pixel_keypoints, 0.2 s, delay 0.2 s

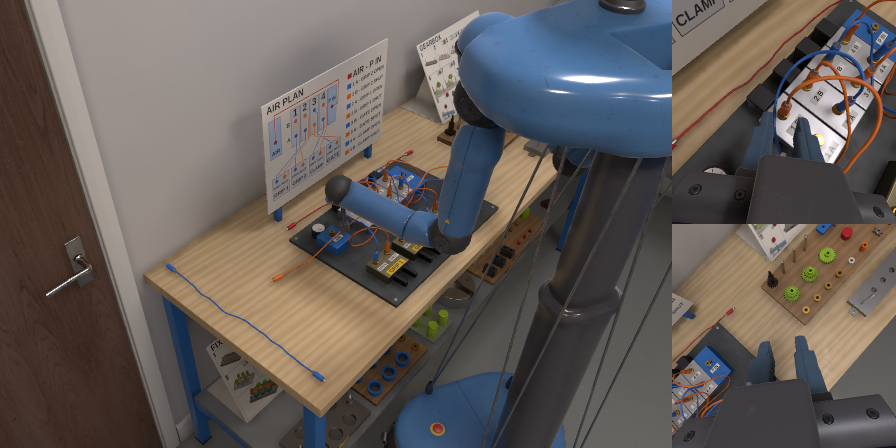R 484 -417 1866, -10 24 96, 98 -13 14, 24. L 33 -72 1853, 11 7 99, 98 13 -12, 24. Base. Camera 1279, 2 -75 -66

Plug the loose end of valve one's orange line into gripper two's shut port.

R679256500 L504416457517436458501431459 B500500500
